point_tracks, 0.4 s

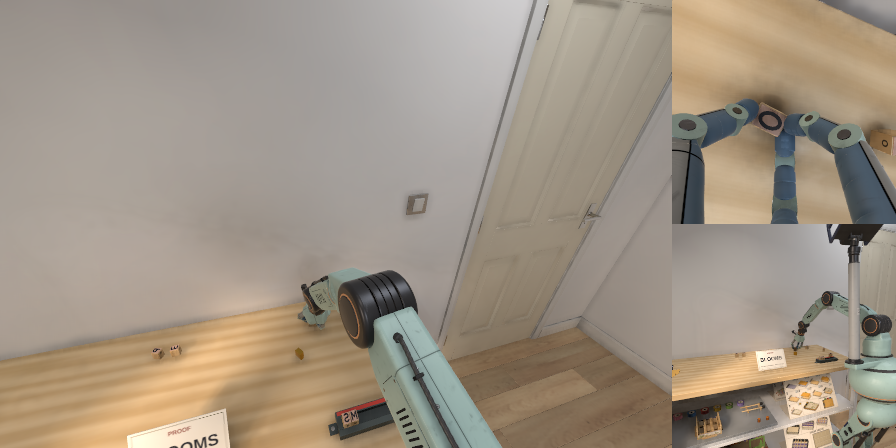R -77 359 912, -10 60 80, 99 2 11, 16, tips 0 -32 148, 6 5 146, -7 5 146. Base. Camera 1566, 0 -89 -46
0: (315.9, 308.2, 0.817)
1: (309.8, 318.4, 0.910)
2: (319.5, 318.2, 0.914)
3: (0.000, -0.032, 0.148)
4: (0.006, 0.005, 0.146)
5: (-0.007, 0.005, 0.146)
base: (0.000, 0.000, 0.000)

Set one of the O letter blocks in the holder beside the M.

0: (317.3, 304.0, 0.800)
1: (312.2, 315.1, 0.893)
2: (318.0, 314.8, 0.896)
3: (0.000, -0.021, 0.145)
4: (0.001, 0.000, 0.142)
5: (-0.001, -0.001, 0.142)
